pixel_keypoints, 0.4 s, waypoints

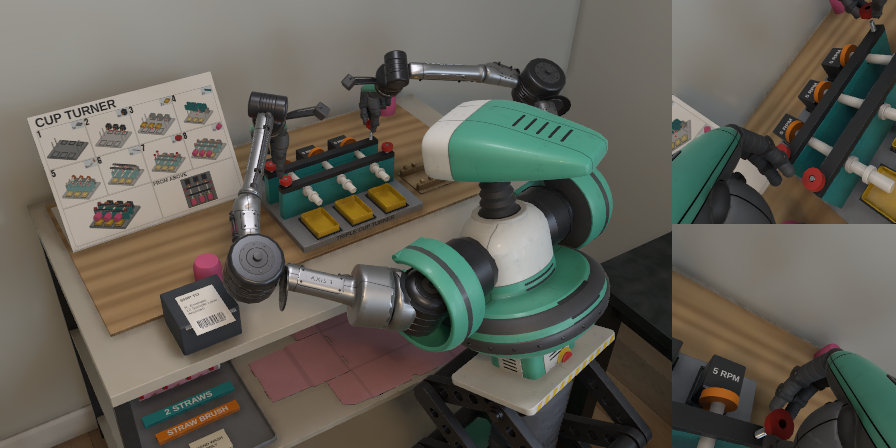R 84 -242 1814, -1 77 64, -28 -62 73, 19, tips 15 29 124, 23 62 125, 6 64 125, -10 42 56, -22 41 51. L -120 -126 1609, 1 80 60, 10 60 -79, 42, tips 15 -18 125, 23 -75 126, 6 -75 125, -10 -40 66, -22 -40 59. Base. Camera 1064, -1 -80 -61

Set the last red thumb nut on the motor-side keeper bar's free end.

R535289503535358507531351501t500514496i499493498m500493498r500501500l501499501 L440336500t500500500i500500500m500500500r500499500l500500499 B500500500
